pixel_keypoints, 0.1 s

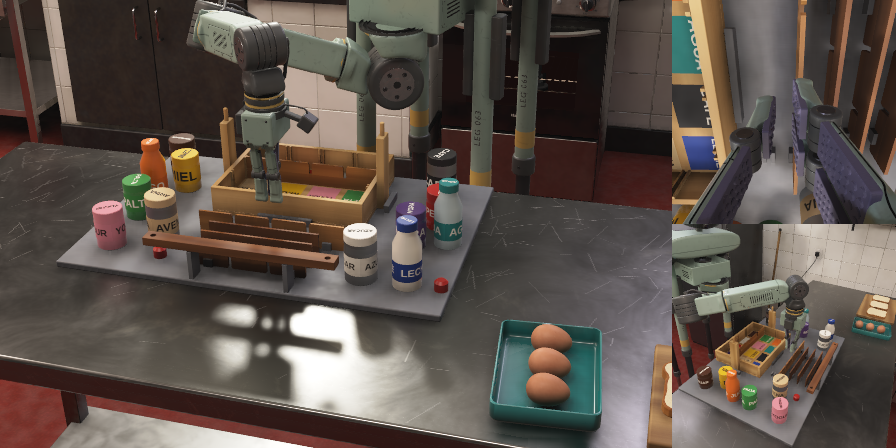R -107 -58 1728, 4 88 47, -30 46 -83, 12. Base. Camera 1738, -3 -88 -47

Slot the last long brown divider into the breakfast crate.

R428362498436456498429468497 B500500500
